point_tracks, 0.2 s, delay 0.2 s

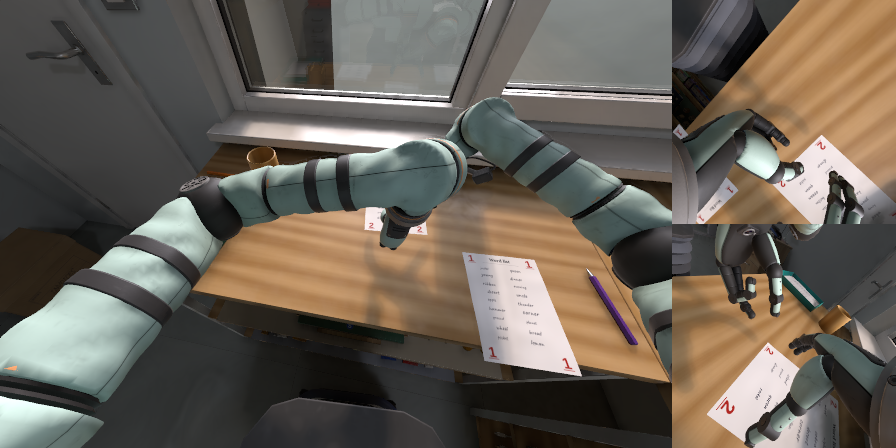R 159 -44 515, 2 71 71, -99 -7 9, 81, tips 12 -22 97, 18 100 97, 4 100 99. L 101 -2 453, 11 -21 97, 7 -97 -22, 17, tips 13 -19 104, 13 -60 105, 5 -37 62. Base. Head 6 36. Camera 449, -3 -59 -81
0: (416.9, 156.0, 0.430)
1: (426.8, 205.5, 0.510)
2: (382.1, 202.7, 0.519)
3: (0.012, -0.022, 0.097)
4: (0.018, 0.100, 0.097)
5: (0.004, 0.100, 0.099)
10: (393.8, 238.9, 0.336)
11: (386.2, 213.3, 0.449)
12: (384.1, 231.0, 0.457)
13: (0.013, -0.019, 0.104)
14: (0.013, -0.060, 0.105)
15: (0.005, -0.037, 0.062)
base: (0.000, 0.000, 0.000)
head: (0.107, 0.628)

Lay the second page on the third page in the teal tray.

0: (409.5, 166.6, 0.455)
1: (419.5, 212.3, 0.535)
2: (377.0, 209.3, 0.543)
4: (0.018, 0.101, 0.098)
10: (406.6, 242.6, 0.375)
11: (396.4, 219.0, 0.488)
12: (394.5, 235.4, 0.495)
